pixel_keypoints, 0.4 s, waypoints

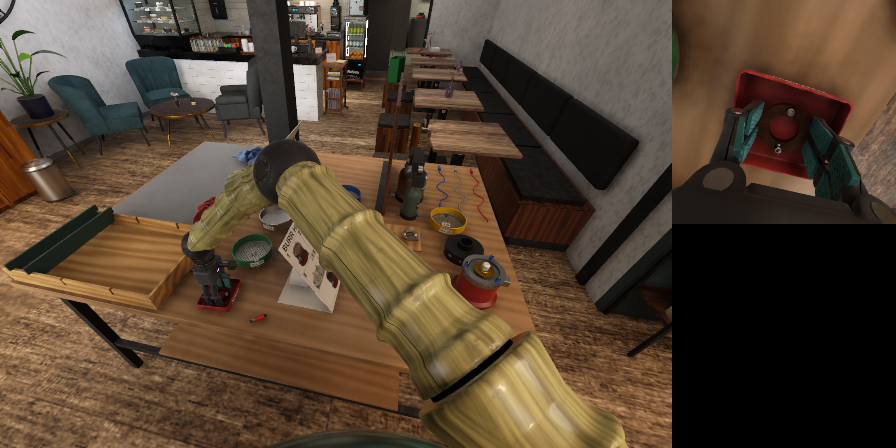R -400 234 960, 0 76 64, -12 64 -76, 62. Base. Head -16 40. Camera 818, 0 -77 -64

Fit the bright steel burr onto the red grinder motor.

R373567502389584508377619496 B500500500 E500500
